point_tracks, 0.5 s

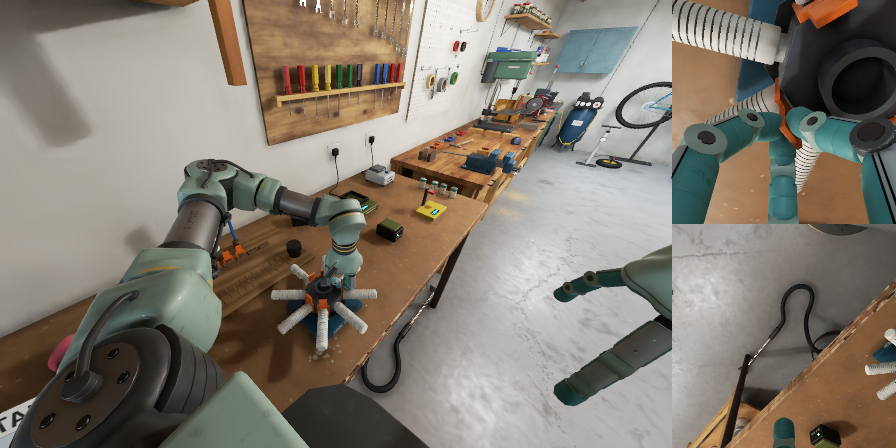R 301 143 239, 0 81 59, -79 -36 50, 142, tips 0 -82 147, 71 41 147, -71 41 147. L 20 171 636, 0 77 64, -100 1 -1, 0, tips 0 10 145, 4 -5 144, -6 -4 145. Base. Head 38 36. Camera 632, 0 -81 -59
0: (734.3, 283.9, 0.169)
1: (744.8, 416.6, 0.199)
2: (524.6, 313.7, 0.280)
3: (0.000, -0.082, 0.147)
4: (0.071, 0.041, 0.147)
5: (-0.071, 0.041, 0.147)
10: (343.0, 254.2, 0.560)
11: (338.5, 283.1, 0.636)
12: (345.6, 283.1, 0.636)
13: (0.000, 0.010, 0.145)
14: (0.004, -0.005, 0.144)
15: (-0.006, -0.004, 0.145)
base: (0.000, 0.000, 0.000)
head: (0.661, 0.630)

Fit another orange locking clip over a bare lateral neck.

0: (734.3, 284.0, 0.169)
1: (744.8, 416.6, 0.199)
2: (524.5, 313.7, 0.280)
10: (342.8, 258.0, 0.569)
11: (334.1, 286.1, 0.645)
12: (349.7, 286.0, 0.645)
13: (0.000, -0.013, 0.130)
14: (-0.022, 0.012, 0.121)
15: (0.019, 0.012, 0.122)
